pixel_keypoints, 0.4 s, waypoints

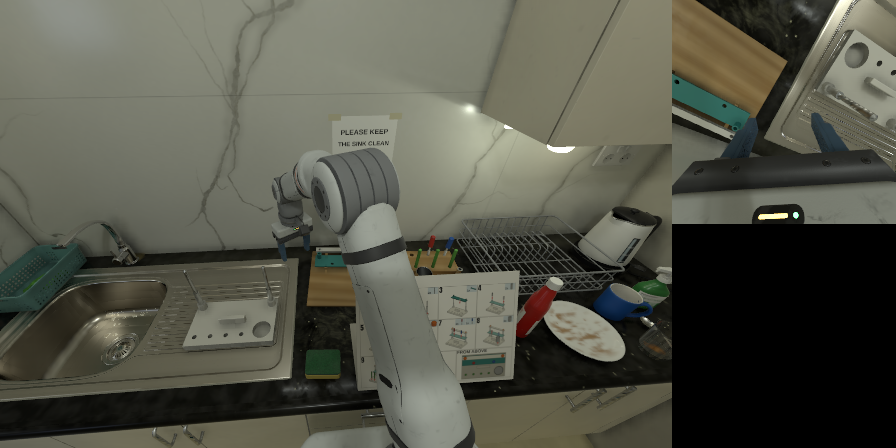R -127 87 807, -1 80 60, -81 35 -47, 70. Base. Camera 1634, 0 -80 -61

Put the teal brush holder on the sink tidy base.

R484500604491528606479553586 B500500500
